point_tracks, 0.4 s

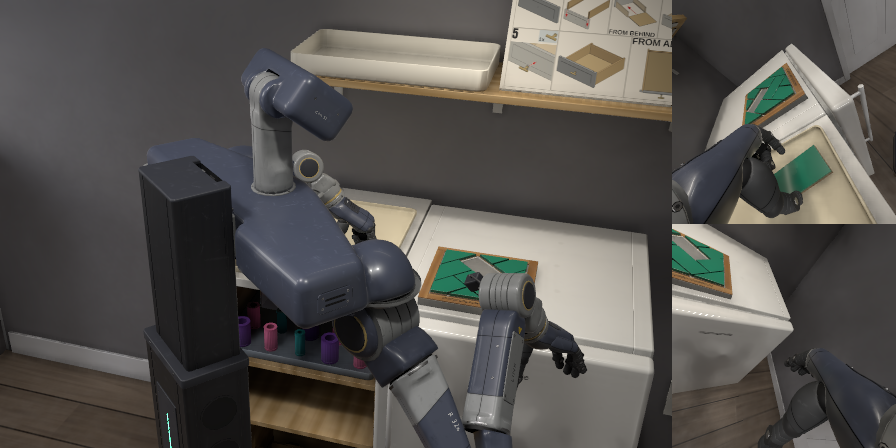R 342 256 1384, -1 89 46, 84 -24 48, 96, tips 15 -12 123, 21 106 124, 4 106 125, -13 107 122, -28 104 102. L 45 73 1840, 0 89 47, -99 -8 14, 38, tips 15 -10 124, 15 -84 125, 6 -44 74, -10 -40 66, -21 -39 59. Base. Camera 1808, 1 -89 -46
0: (546.3, 315.3, 1.328)
1: (511.8, 386.1, 1.356)
2: (561.6, 363.6, 1.412)
3: (0.015, -0.012, 0.123)
4: (0.021, 0.106, 0.124)
5: (0.004, 0.106, 0.125)
6: (-0.013, 0.107, 0.122)
7: (-0.028, 0.104, 0.102)
10: (355.8, 207.7, 1.784)
11: (342.3, 254.4, 1.844)
12: (368.0, 256.5, 1.836)
13: (0.015, -0.010, 0.124)
14: (0.015, -0.084, 0.125)
15: (0.006, -0.044, 0.074)
16: (-0.010, -0.040, 0.066)
17: (-0.021, -0.039, 0.059)
base: (0.000, 0.000, 0.000)

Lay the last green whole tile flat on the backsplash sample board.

0: (546.6, 315.4, 1.328)
1: (512.1, 386.2, 1.356)
2: (561.9, 363.6, 1.412)
10: (355.6, 210.5, 1.787)
11: (341.5, 257.1, 1.846)
12: (367.5, 258.9, 1.840)
14: (0.015, -0.083, 0.125)
15: (0.006, -0.044, 0.073)
16: (-0.010, -0.041, 0.065)
